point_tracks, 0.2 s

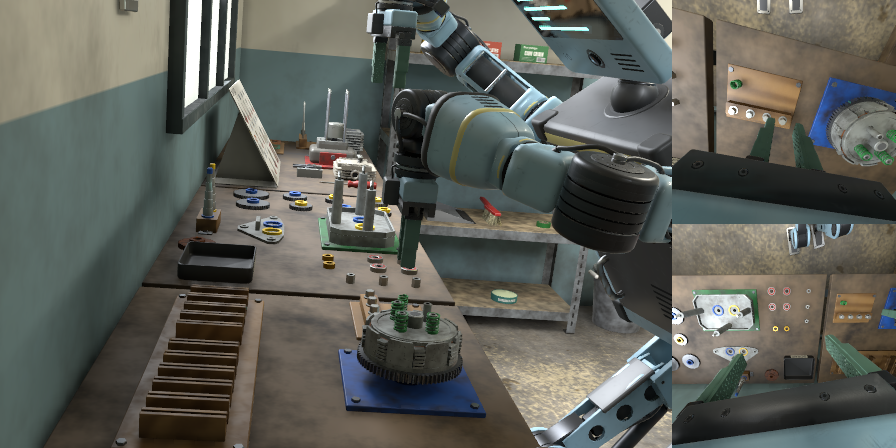R 95 -265 1418, -8 97 24, 27 25 -93, 110. L 104 47 1143, -9 96 25, 4 25 -97, 26. Base. Camera 434, 8 -97 -24
0: (393.7, 10.1, 1.390)
1: (375.6, 75.3, 1.478)
2: (399.3, 80.8, 1.358)
10: (415.4, 174.8, 1.114)
11: (407.7, 259.3, 1.121)
12: (403.6, 250.2, 1.166)
base: (0.000, 0.000, 0.000)

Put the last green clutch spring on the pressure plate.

0: (393.5, 10.3, 1.390)
1: (375.5, 75.6, 1.479)
2: (399.2, 81.1, 1.358)
10: (415.3, 179.4, 1.157)
11: (408.0, 260.8, 1.165)
12: (404.0, 251.9, 1.209)
